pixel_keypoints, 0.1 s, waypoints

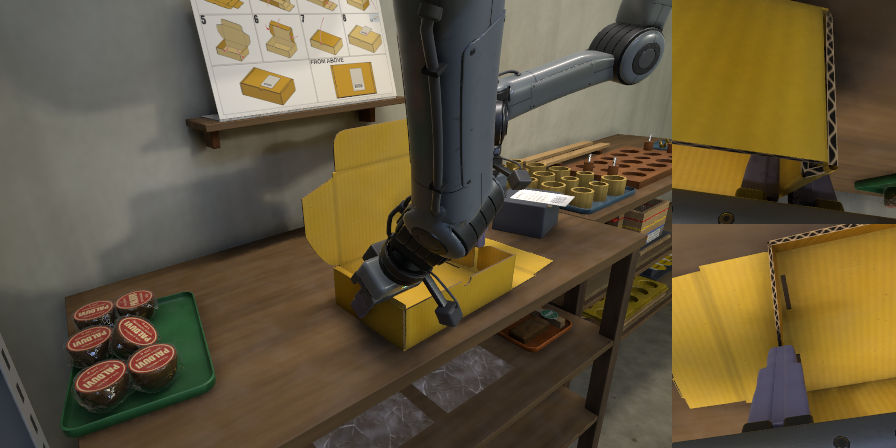R 256 27 768, 6 93 36, -82 26 -51, 0. L 46 125 649, -32 57 76, -81 25 -53, 13. Base. Camera 390, -7 -93 -36

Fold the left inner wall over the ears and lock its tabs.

R643433506642524506635529506 L565581521523641517536631513 B500500500
